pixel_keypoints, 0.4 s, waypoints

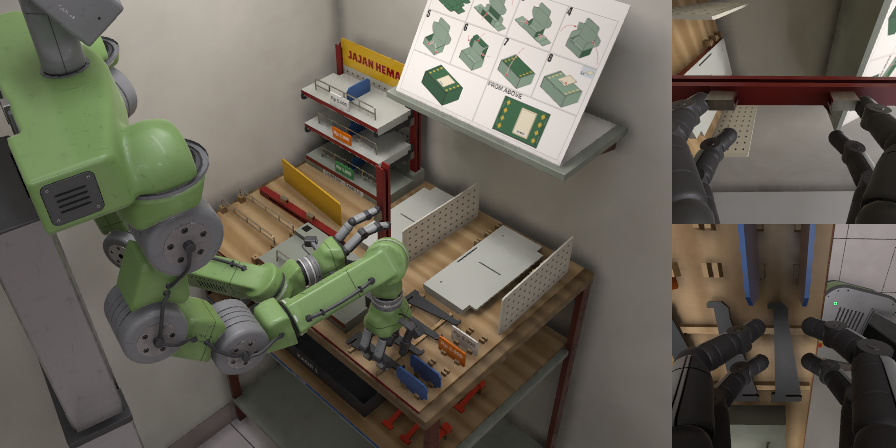R 106 260 1491, 6 76 64, -71 49 -51, 30, tips 18 -23 147, 18 23 147, -18 24 147, -18 -23 147. L 91 35 1518, 88 -35 31, -7 -75 -66, 120, tips 19 67 146, 18 -69 145, -18 -53 148, -18 52 148. Base. Camera 2062, -6 -76 -64

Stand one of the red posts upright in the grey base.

R550629500560678501542701499t500500500i500500500m500500500r500500500 L492559501542493505543559498t500493502i501515503m500498500r500502500 B499500500
